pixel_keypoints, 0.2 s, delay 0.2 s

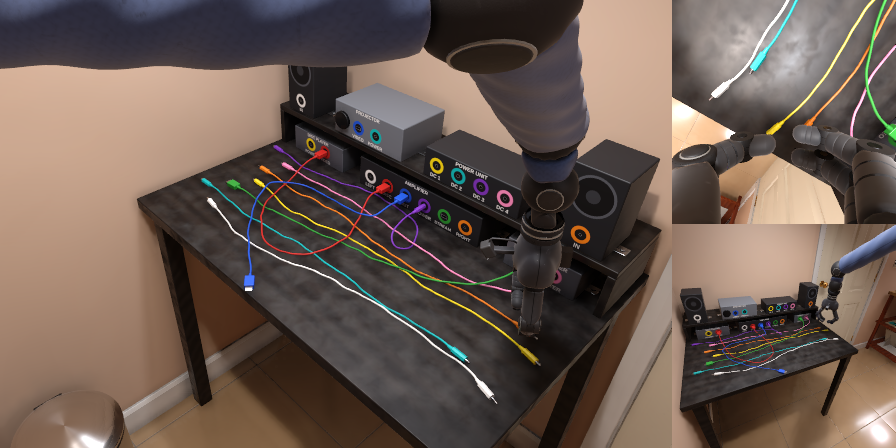R 321 155 954, 8 79 61, 26 -60 76, 18, tips 0 -21 159, 15 19 160, -15 20 161. Base. Camera 775, 1 -80 -60

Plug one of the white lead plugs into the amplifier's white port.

R690577469676672468684647469t500500500i500500500m500500500 B500500500
